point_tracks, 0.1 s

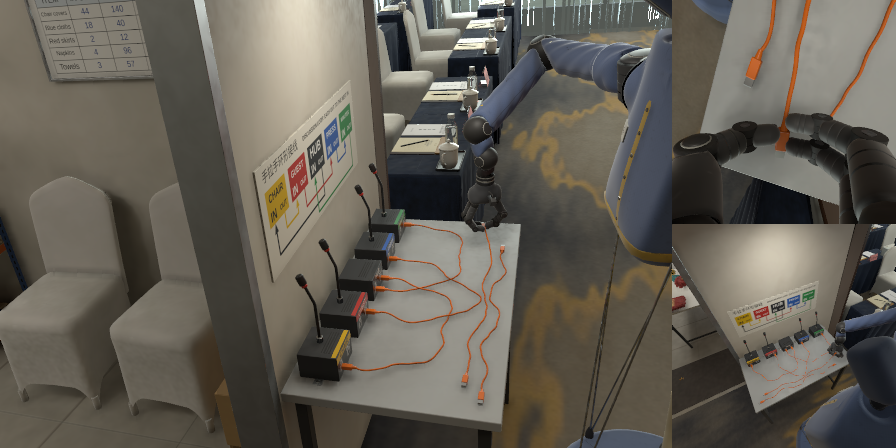R 507 14 2134, 10 86 51, -99 13 -3, 5, tips 0 -16 159, 15 11 160, -15 13 161. Base. Camera 1085, -10 -89 -45
0: (483.6, 196.4, 2.073)
1: (486.4, 226.6, 2.134)
2: (479.1, 227.5, 2.133)
3: (0.000, -0.016, 0.159)
4: (0.015, 0.011, 0.160)
5: (-0.015, 0.013, 0.161)
base: (0.000, 0.000, 0.000)

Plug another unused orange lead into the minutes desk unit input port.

0: (477.2, 195.9, 2.080)
1: (478.7, 226.2, 2.142)
2: (473.3, 227.3, 2.138)
3: (0.000, 0.001, 0.148)
4: (0.015, -0.002, 0.152)
5: (-0.015, -0.003, 0.151)
